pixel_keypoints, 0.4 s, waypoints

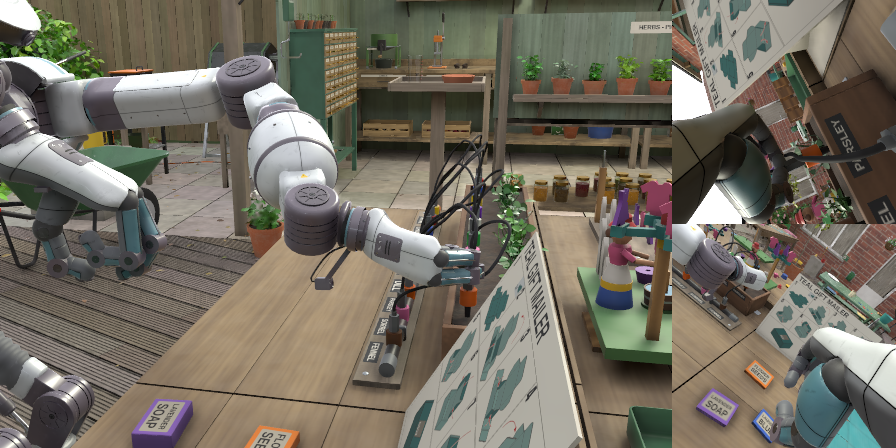R -254 63 731, 2 96 28, 100 0 -6, 10, tips 24 37 133, 26 80 135, 8 54 93. L 206 58 977, 90 7 43, -40 -24 88, 0, tips 24 -51 133, 28 -64 134, 9 -55 79. Base. Camera 499, -1 -96 -28

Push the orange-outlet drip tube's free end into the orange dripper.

R259425500257584499287584499t500500500i500501500m500500500 L569551500633553502643561498t501504497i500494497m500501508 B500500500
